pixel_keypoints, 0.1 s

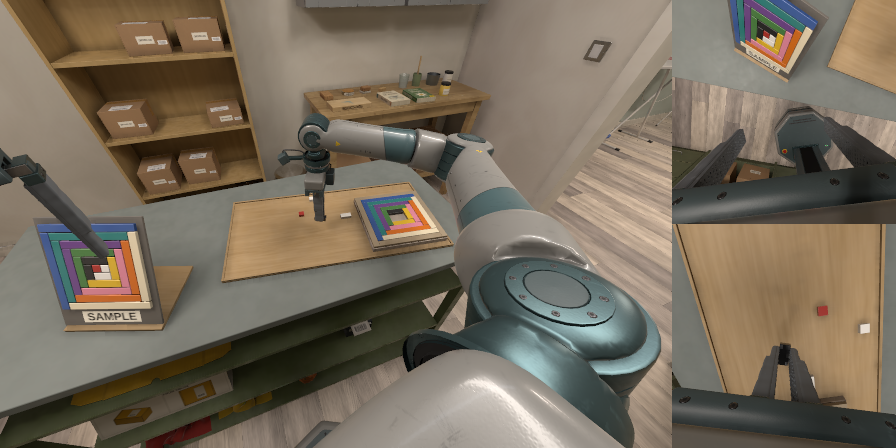R -50 -29 762, 0 72 70, 10 -69 71, 16. L -376 62 304, 0 72 69, 77 -44 46, 128. Base. Head -40 44. Camera 1440, 0 -72 -70

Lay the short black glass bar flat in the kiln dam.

R500434507498485514501479498 L110457500267530500121628500
